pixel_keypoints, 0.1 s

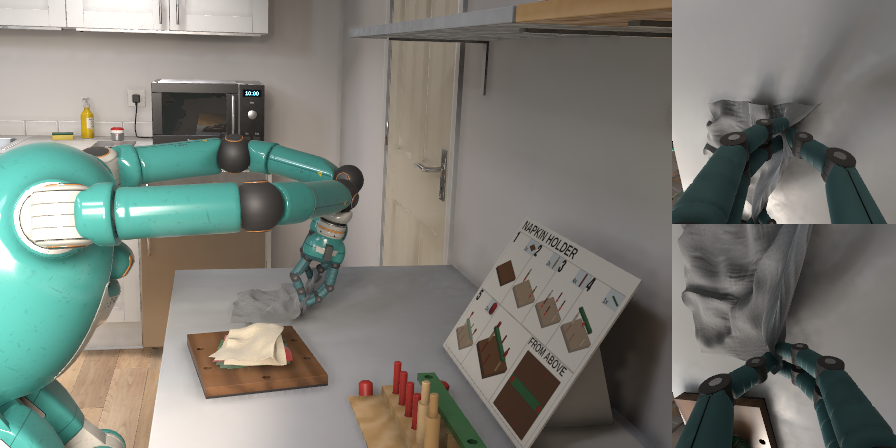R -56 160 1636, -29 94 20, 94 24 23, 0, tips 0 -15 144, 12 -2 145, -12 -2 146. L -57 112 1803, -37 91 19, 91 32 25, 0, tips 0 7 146, 12 -3 147, -12 -3 147. Base. Camera 559, 3 -98 -22

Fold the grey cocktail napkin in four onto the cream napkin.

R492535502472610501481613501t500512495i500491495m500492495 L497504504483574503475570503t500482491i500514493m500516492 B500500500
